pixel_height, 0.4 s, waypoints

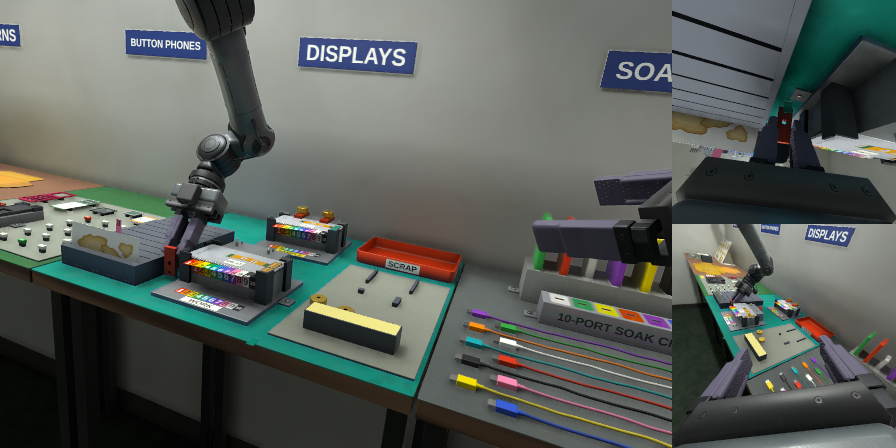R 241 66 390, -45 26 85, 76 -38 52, 94. L -258 265 721, -17 76 -62, 97 1 -26, 20. Base. Camera 316, 3 25 97, 99 -10 0

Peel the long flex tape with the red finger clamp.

R582211250 L177251047500500500480
